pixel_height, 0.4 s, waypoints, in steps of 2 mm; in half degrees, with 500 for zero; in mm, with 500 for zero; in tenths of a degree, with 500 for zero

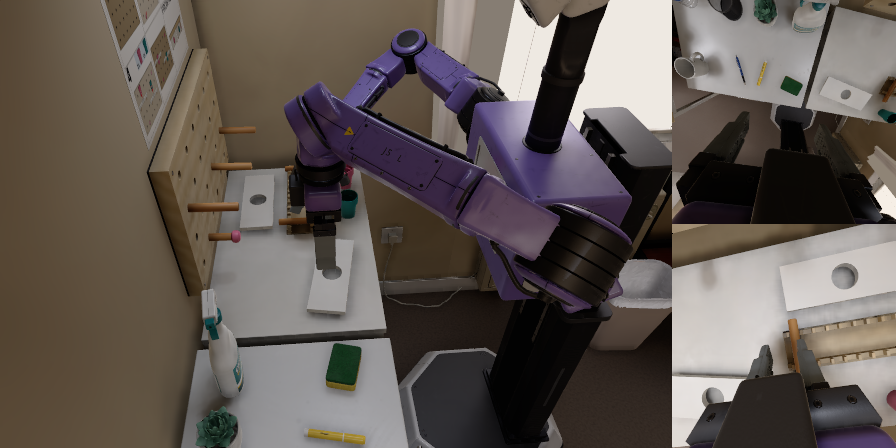R -126 873 1056, -42 91 -3, -7 0 100, 37. L -28 536 564, 0 100 0, -7 0 100, 94. Base. Camera 1723, -1 67 74, 100 2 0

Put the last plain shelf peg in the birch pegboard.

R301209405501501500500 L323237594 B500500500
